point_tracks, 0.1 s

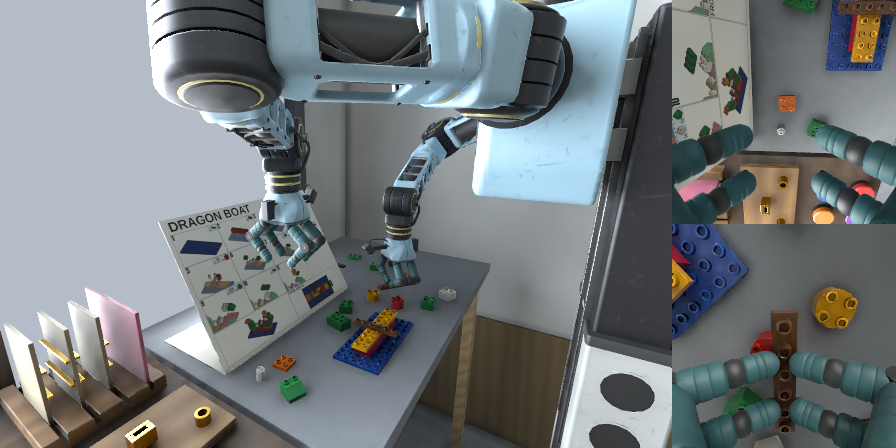R 150 159 855, 0 97 26, -35 -24 91, 5, tips 19 -10 108, 19 11 108, -19 11 108, -19 -10 108. L -89 72 617, 0 97 26, 85 13 -50, 38, tips 19 27 112, 19 -27 112, -19 -27 112, -19 27 112. Base. Camera 421, 0 -97 -26
0: (397.4, 241.1, 0.824)
1: (397.7, 288.9, 0.843)
2: (392.6, 284.7, 0.866)
3: (0.019, -0.010, 0.108)
4: (0.019, 0.011, 0.108)
5: (-0.019, 0.011, 0.108)
6: (-0.019, -0.010, 0.108)
10: (282.8, 197.4, 0.587)
11: (298.6, 266.0, 0.603)
12: (273.3, 260.0, 0.632)
13: (0.019, 0.027, 0.112)
14: (0.019, -0.027, 0.112)
15: (-0.019, -0.027, 0.112)
16: (-0.019, 0.027, 0.112)
base: (0.000, 0.000, 0.000)

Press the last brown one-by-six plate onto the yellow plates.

0: (390.1, 248.4, 0.752)
1: (388.0, 300.1, 0.773)
2: (387.8, 296.0, 0.793)
3: (0.019, -0.007, 0.106)
4: (0.019, 0.005, 0.104)
5: (-0.019, 0.005, 0.104)
6: (-0.019, -0.004, 0.104)
10: (282.5, 197.7, 0.587)
11: (298.3, 266.3, 0.603)
12: (273.1, 260.2, 0.632)
13: (0.019, 0.028, 0.112)
14: (0.019, -0.028, 0.112)
16: (-0.019, 0.028, 0.112)
